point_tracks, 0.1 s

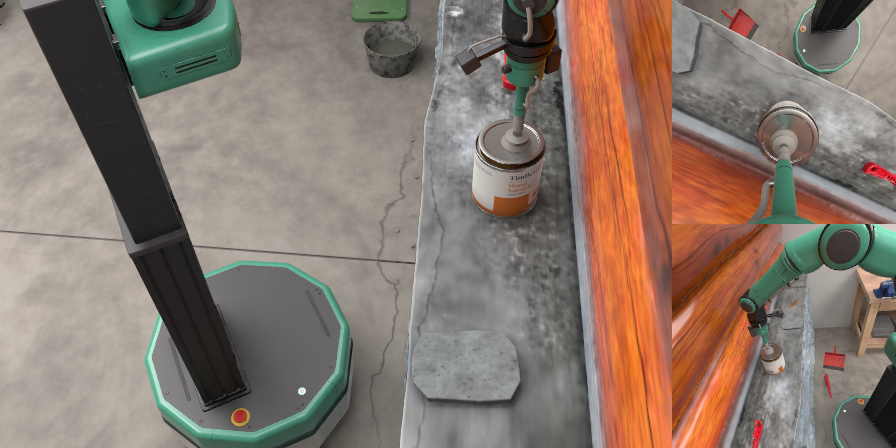R 278 -126 1085, 11 63 77, -39 -68 62, 0. Camera 1907, -7 -62 -78
0: (522.5, 79.7, 0.993)
1: (518.9, 145.1, 1.079)
2: (511.8, 137.1, 1.091)

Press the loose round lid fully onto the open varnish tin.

0: (521.3, 84.5, 0.999)
1: (518.1, 149.1, 1.085)
2: (511.0, 141.2, 1.098)
